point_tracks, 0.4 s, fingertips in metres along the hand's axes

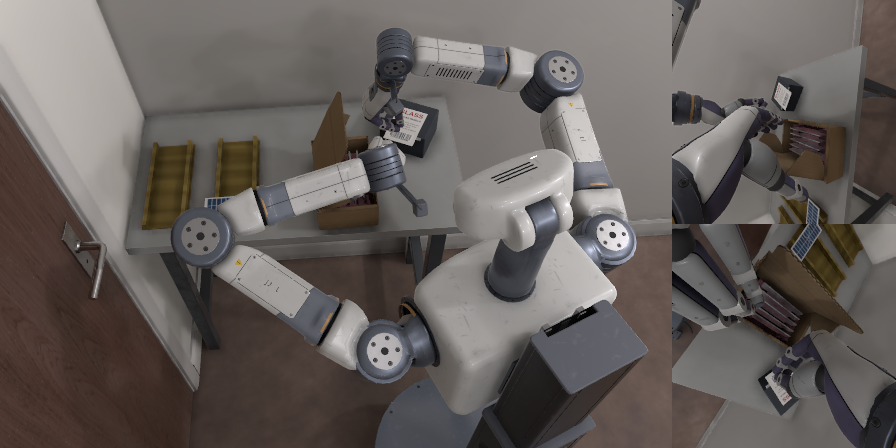R 135 -222 1399, 56 33 76, -83 24 51, 0, tips 16 43 123, 24 51 125, 6 51 125, -10 41 61, -22 41 55. L 72 -94 1297, -41 29 87, -60 63 -49, 96, tips 15 12 123, 21 -105 124, 4 -106 125, -12 -106 122, -27 -101 104. Base. Camera 2049, -4 -56 -83
0: (367.7, 96.5, 1.308)
1: (400.2, 121.3, 1.394)
2: (392.3, 124.2, 1.404)
3 thumb: (0.016, 0.043, 0.123)
4 index: (0.024, 0.051, 0.125)
5 middle: (0.006, 0.051, 0.125)
6 ring: (-0.010, 0.041, 0.061)
7 little: (-0.022, 0.041, 0.055)
10: (399.3, 154.6, 1.193)
11: (353.8, 194.4, 1.269)
12: (386.1, 160.7, 1.326)
13 thumb: (0.015, 0.012, 0.123)
14 index: (0.021, -0.105, 0.124)
15 middle: (0.004, -0.106, 0.125)
16 ring: (-0.012, -0.106, 0.122)
17 little: (-0.027, -0.101, 0.104)
base: (0.000, 0.000, 0.000)

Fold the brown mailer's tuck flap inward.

0: (373.8, 98.5, 1.316)
1: (403.7, 124.1, 1.404)
2: (395.7, 126.8, 1.414)
3 thumb: (0.016, 0.046, 0.122)
4 index: (0.023, 0.050, 0.125)
5 middle: (0.006, 0.050, 0.124)
7 little: (-0.021, 0.041, 0.055)
10: (361.2, 129.1, 1.174)
11: (329.7, 166.2, 1.277)
12: (370.2, 130.4, 1.304)
14 index: (0.021, -0.106, 0.124)
17 little: (-0.028, -0.105, 0.102)
